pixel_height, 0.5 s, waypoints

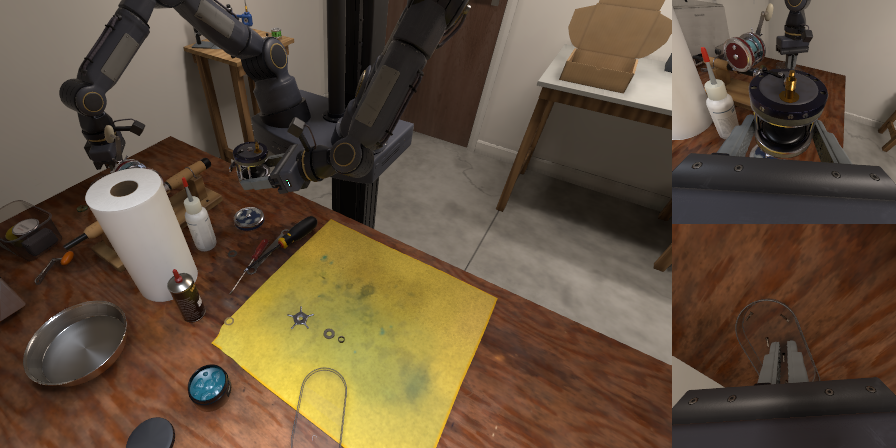R -552 580 780, 0 100 1, 22 1 -98, 8. L -172 468 650, -90 34 26, 27 0 96, 69. Base. Camera 594, 0 69 73, 100 0 0

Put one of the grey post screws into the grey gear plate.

R123179014500501500497 L255173127500500500490 B500500500
